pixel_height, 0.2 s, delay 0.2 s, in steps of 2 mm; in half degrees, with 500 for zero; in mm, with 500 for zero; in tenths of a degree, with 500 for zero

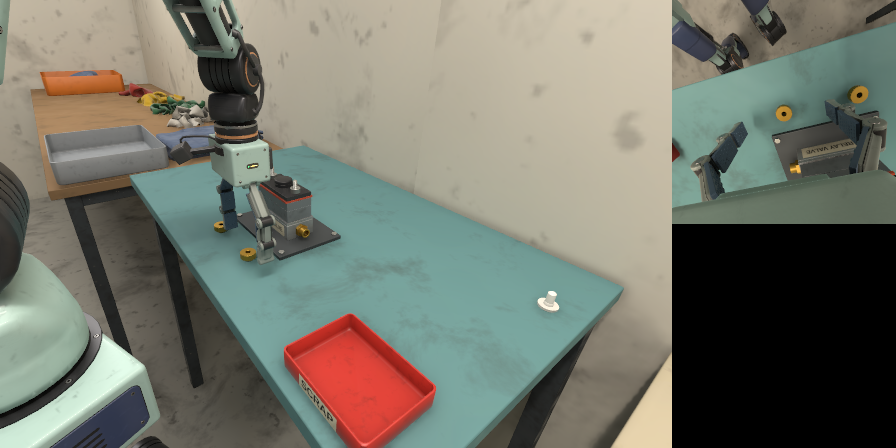R -146 332 547, 0 100 0, -61 0 80, 128. Base. Camera 1220, 1 47 88, 100 -3 0

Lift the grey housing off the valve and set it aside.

R244198483500500500500 B500500500
